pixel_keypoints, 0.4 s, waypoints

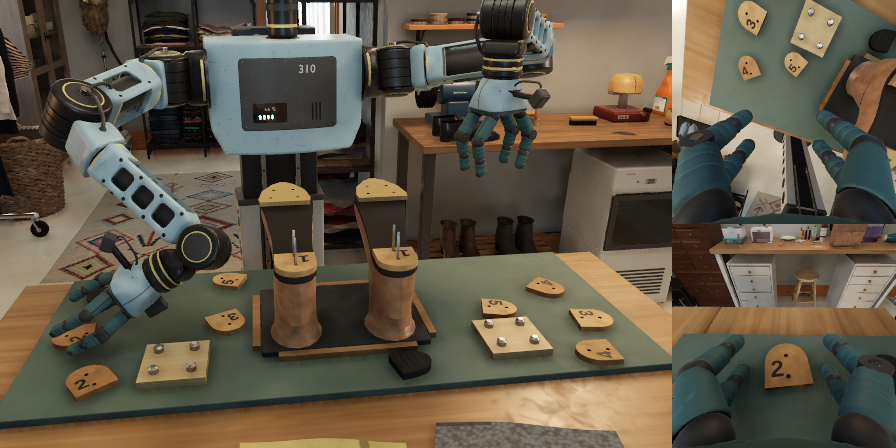R -385 143 868, -87 49 5, -16 -37 92, 82, tips 18 -49 131, 19 49 131, -19 48 131, -19 -48 131. L 253 -101 942, 0 93 37, -87 19 -45, 66, tips 19 41 131, 19 -41 131, -19 -41 131, -19 41 131. Base. Camera 1383, 0 -93 -37

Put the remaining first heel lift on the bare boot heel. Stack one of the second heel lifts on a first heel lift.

R313548486247651499262602494t500502500i500496500m500496500r500504500 L662293500634411499675400501t500499500i500500500m500499500r500500500 B500500500
